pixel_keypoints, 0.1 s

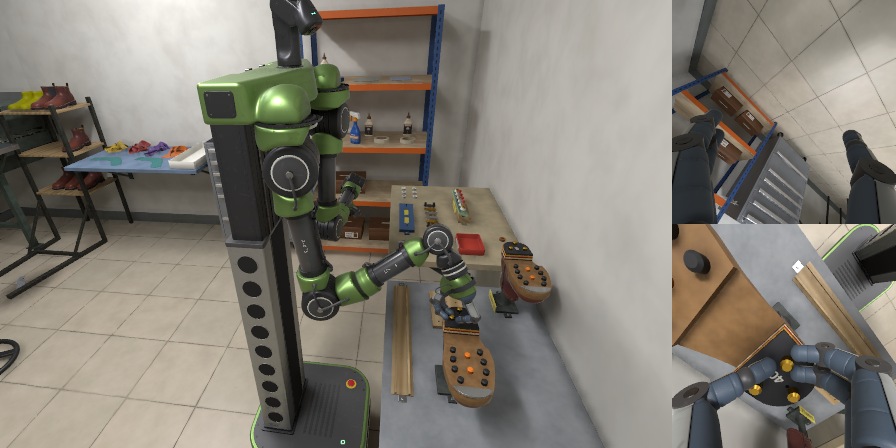R 310 256 953, 4 88 48, -68 -33 65, 13, tips 0 -16 128, 12 15 130, -12 13 130. L 49 -20 1738, 9 54 84, -78 56 -28, 126, tips 0 75 145, 12 -74 147, -12 -74 147. Base. Camera 1703, -3 -88 -48

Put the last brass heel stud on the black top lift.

R621584495621643494607632500t500495501i500503501m500506500 L507471500497505500520480500 B500500500
